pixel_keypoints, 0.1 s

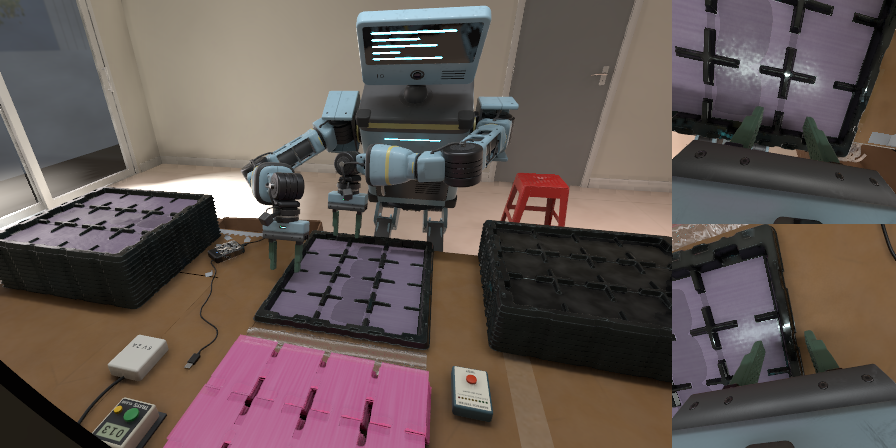R -133 110 936, -4 99 15, -97 -8 24, 56. L 32 26 1085, -4 97 26, -96 -11 27, 56. Camera 560, -3 -89 -45

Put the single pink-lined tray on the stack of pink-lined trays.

R449497500 L511453500
